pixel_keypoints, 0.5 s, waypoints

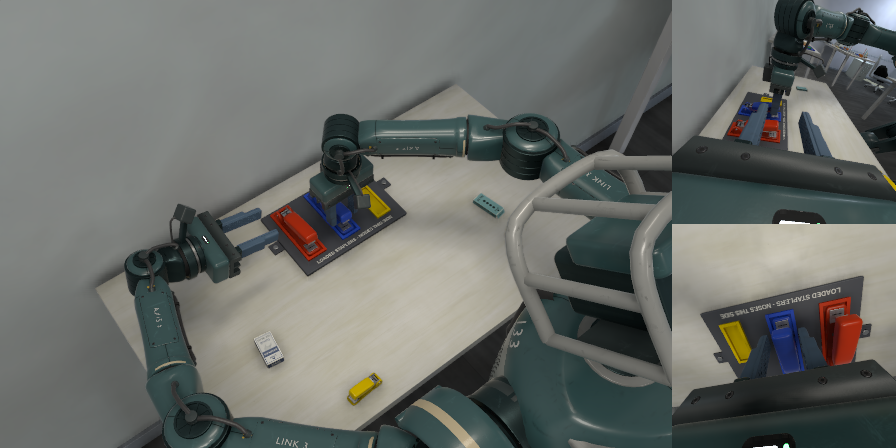R 12 -22 1333, 1 58 81, -80 50 -34, 40. L -124 3 1187, 81 -36 46, 57 66 -49, 44. Base. Camera 1124, -1 -58 -81

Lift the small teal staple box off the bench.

R543388474551441475530462476 L362541500436521500416483500 B500500500
